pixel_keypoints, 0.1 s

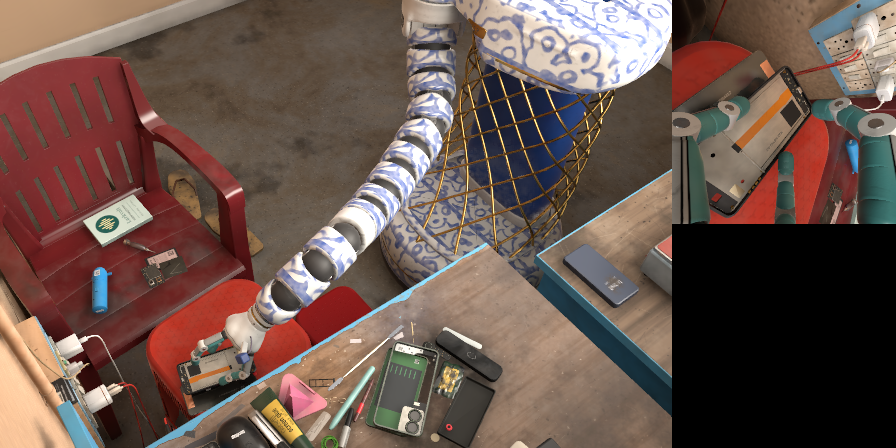R -263 292 1464, -70 64 33, -63 -76 14, 69, tips 0 -44 146, 33 19 146, -37 24 147. Camera 1836, 2 -64 -77

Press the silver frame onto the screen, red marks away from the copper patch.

R413669495387740496365699495t500504499i500500500m505494499
